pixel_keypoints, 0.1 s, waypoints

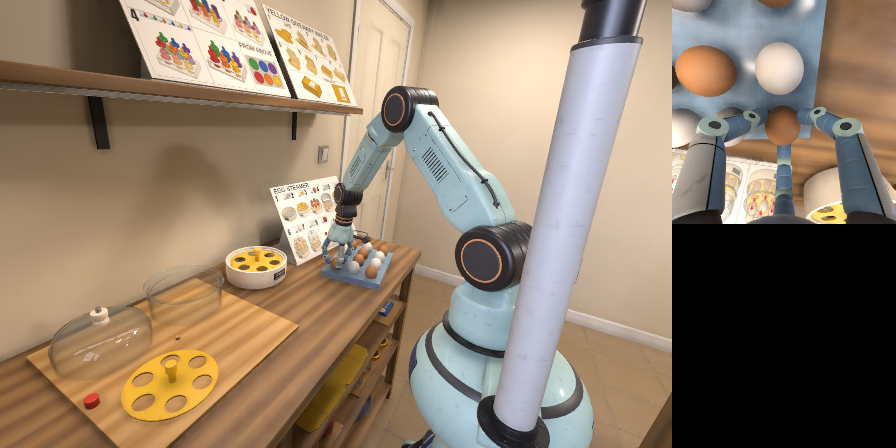R 2 134 1083, -15 92 37, -78 12 -62, 39, tips 0 -29 147, 22 12 147, -24 14 147. Base. Camera 540, 8 -94 -34

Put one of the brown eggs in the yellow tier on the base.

R505509500504554495495556505t500509497i489494495m513492495 B500501500
